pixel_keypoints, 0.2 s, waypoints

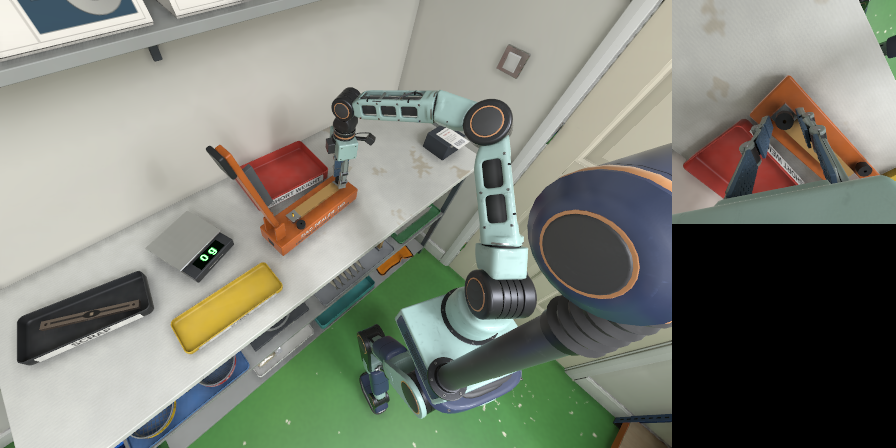R 12 -159 1040, -6 56 83, 29 80 -52, 44. Base. Camera 873, 6 -56 -82

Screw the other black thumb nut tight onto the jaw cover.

R505388496500418496505438496 B500500500
